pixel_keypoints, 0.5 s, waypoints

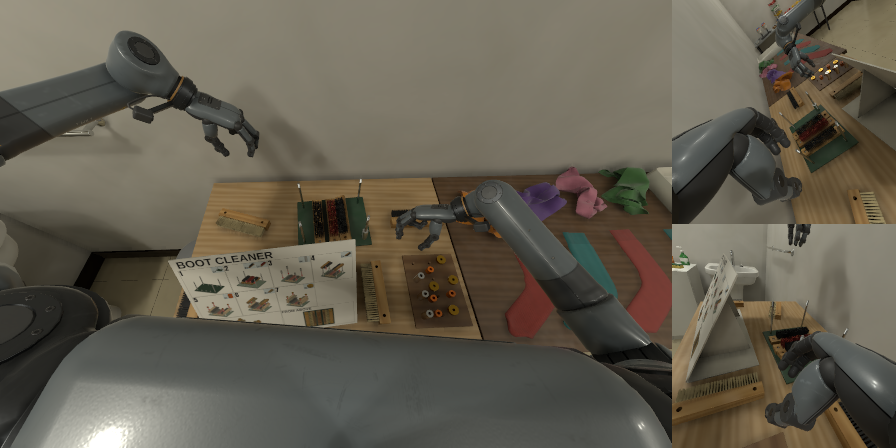R 213 44 643, -29 77 57, -82 -50 26, 49, tips 17 14 123, 27 79 124, 6 79 124, -13 40 66. L -246 -185 569, 0 50 87, -99 10 -6, 44, tips 17 -16 123, 26 -77 125, 6 -77 124, -13 -40 66. Base. Head 4 60. Camera 741, 0 -50 -87

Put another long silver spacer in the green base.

R611519543600576528578557529t500500500i500501500m500500500r500500500 L380320500t500500500i500500500m500500500r500500500 B500500500
